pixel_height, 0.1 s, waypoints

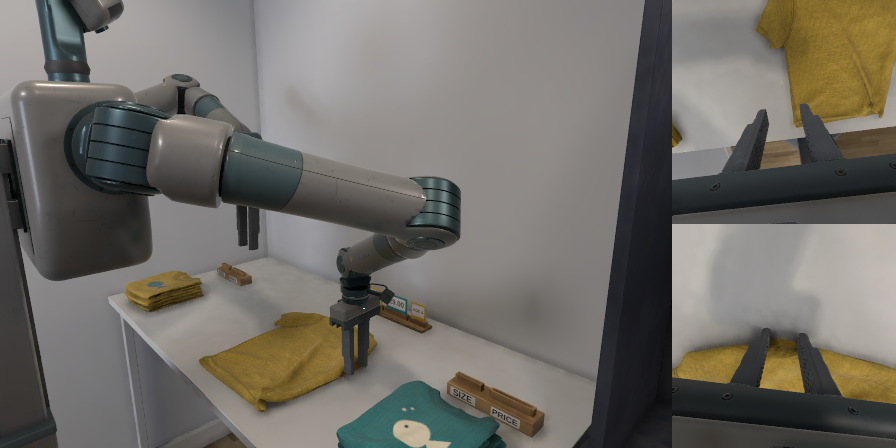R 36 561 937, -1 100 -1, -70 -1 -72, 38. L -243 304 1122, -4 100 -4, 67 0 -75, 44. Base. Camera 582, 0 22 98, 100 2 0

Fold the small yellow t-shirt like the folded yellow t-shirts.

R352362020500500500500 L247242277500500500500 B500500500
